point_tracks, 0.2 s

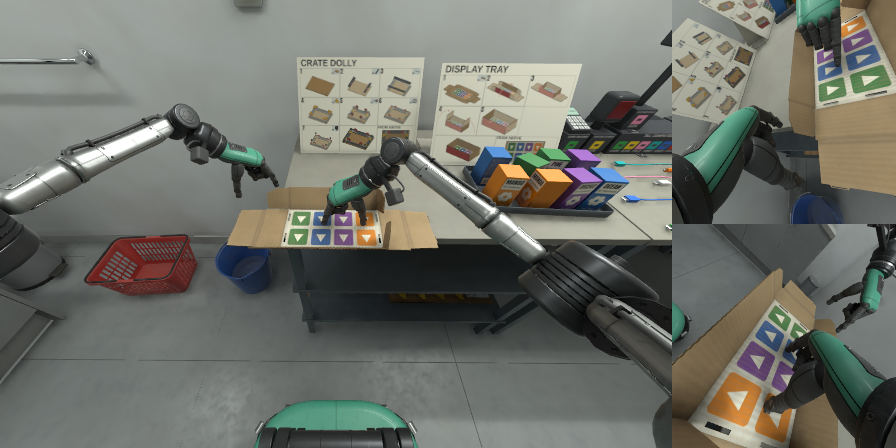R 19 -7 578, 0 64 77, -100 -1 1, 60, tips 15 -4 125, 14 97 126, 6 44 72, -10 40 65, -21 39 58. L -217 -99 620, 0 67 74, -89 33 -30, 61, tips 14 5 125, 15 -99 125, 6 -43 74, -10 -40 66, -21 -39 59. Base. Head 0 38. Camera 437, 0 -68 -74
0: (343.6, 184.8, 0.486)
1: (357.8, 220.6, 0.578)
2: (326.9, 220.3, 0.579)
3: (0.015, -0.004, 0.125)
4: (0.014, 0.097, 0.126)
5: (0.006, 0.044, 0.072)
6: (-0.010, 0.040, 0.065)
7: (-0.021, 0.039, 0.058)
10: (243.6, 147.2, 0.531)
11: (241.8, 191.4, 0.608)
12: (271.0, 183.1, 0.632)
13: (0.014, 0.005, 0.125)
14: (0.015, -0.099, 0.125)
15: (0.006, -0.043, 0.074)
16: (-0.010, -0.040, 0.066)
17: (-0.021, -0.039, 0.059)
base: (0.000, 0.000, 0.000)
head: (0.001, 0.664)

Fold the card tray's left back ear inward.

0: (343.1, 188.6, 0.495)
1: (353.8, 223.4, 0.586)
2: (331.8, 223.5, 0.588)
3: (0.016, 0.015, 0.127)
4: (0.015, 0.080, 0.128)
5: (0.006, 0.044, 0.069)
6: (-0.010, 0.040, 0.062)
7: (-0.020, 0.039, 0.055)
10: (242.9, 148.5, 0.529)
11: (241.2, 192.8, 0.606)
12: (270.5, 184.4, 0.630)
15: (0.006, -0.043, 0.073)
